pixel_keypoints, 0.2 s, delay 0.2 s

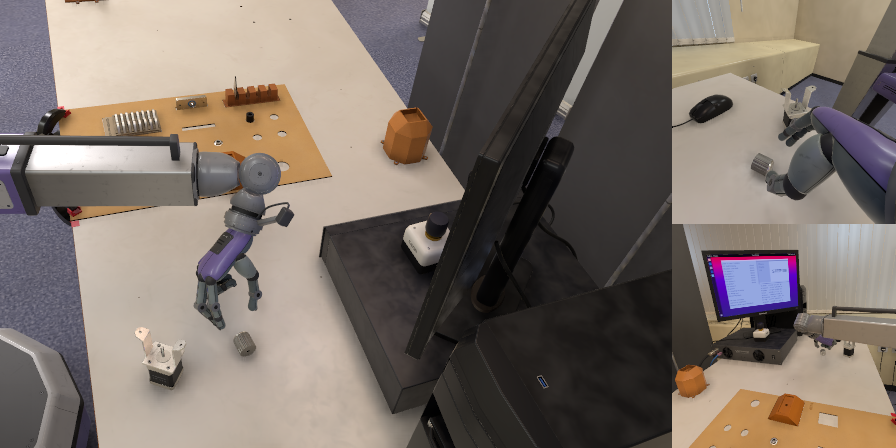R -166 145 1011, 20 91 36, -80 36 -47, 48, tips 15 17 122, 23 80 123, 7 80 123, -8 31 77, -18 32 70. Camera 921, 11 -68 -73

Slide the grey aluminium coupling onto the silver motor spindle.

R388564522423651508388673513t500500500i500500500m500498500r500500500l500500501
